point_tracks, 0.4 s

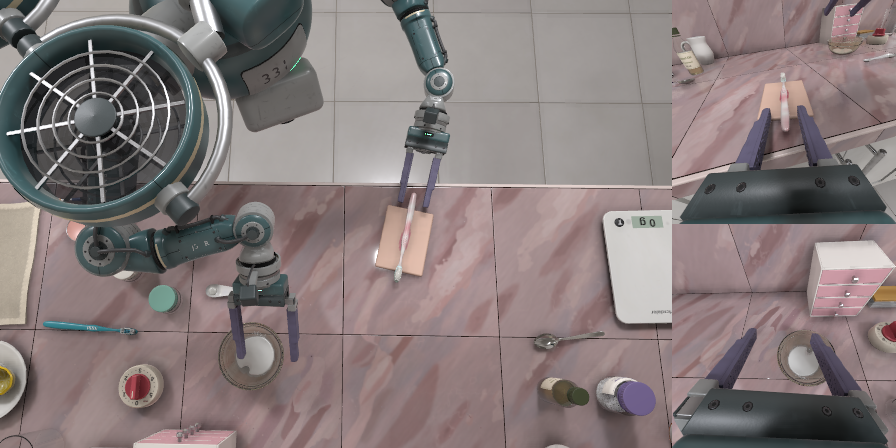R -114 214 860, 4 93 36, -99 -2 14, 80. L 155 -50 1022, -21 98 4, -97 -21 7, 38. Camera 1012, -2 -23 -97
0: (260.2, 287.2, 0.816)
1: (295.8, 352.3, 0.853)
2: (237.9, 349.3, 0.867)
10: (426.1, 138.8, 1.017)
11: (398.5, 195.0, 1.024)
12: (427.5, 201.2, 1.020)

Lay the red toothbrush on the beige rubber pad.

0: (260.3, 287.2, 0.816)
1: (295.9, 352.2, 0.853)
2: (238.0, 349.2, 0.867)
10: (430.4, 127.3, 0.963)
11: (390.8, 184.6, 0.971)
12: (442.3, 195.5, 0.964)
